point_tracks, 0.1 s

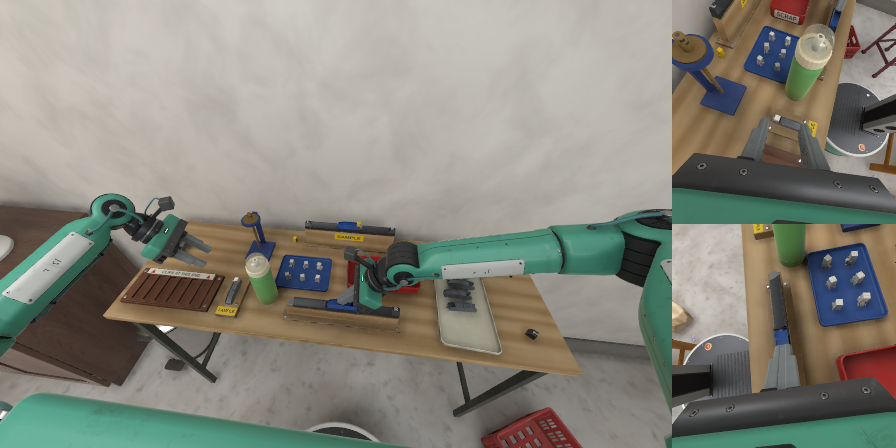R 18 194 636, -58 54 60, 10 -69 72, 0. L -350 84 648, 64 52 56, 6 69 -72, 38. Base. Camera 678, 0 -72 -70
0: (373.6, 279.3, 0.563)
1: (341.8, 301.6, 0.628)
2: (342.4, 294.6, 0.643)
10: (154.4, 231.9, 0.580)
11: (198.7, 263.8, 0.627)
12: (205.9, 246.5, 0.668)
base: (0.000, 0.000, 0.000)

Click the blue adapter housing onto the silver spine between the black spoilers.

0: (372.2, 280.4, 0.565)
1: (340.8, 302.6, 0.630)
2: (341.4, 295.6, 0.645)
10: (154.6, 232.0, 0.581)
11: (198.8, 263.8, 0.628)
12: (206.0, 246.5, 0.669)
